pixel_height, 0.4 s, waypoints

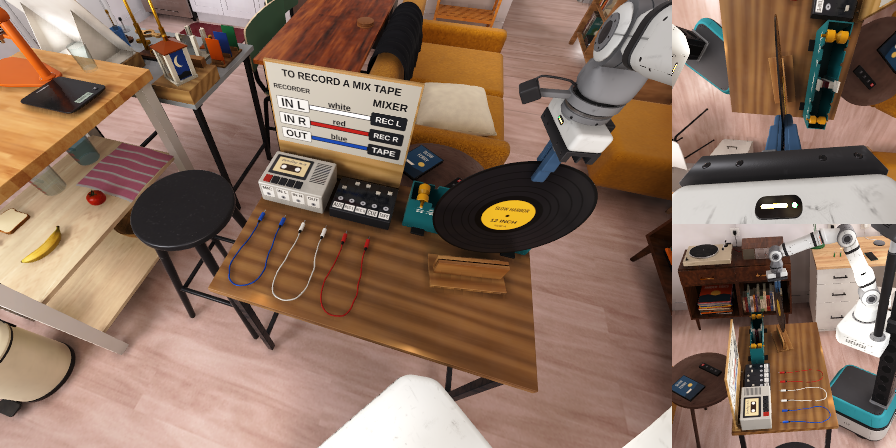R 360 391 389, 0 100 -1, 13 1 99, 2. Base. Head 55 55. Camera 779, 0 81 58, 100 0 0

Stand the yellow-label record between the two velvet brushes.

R552113455500513500499 B500500500
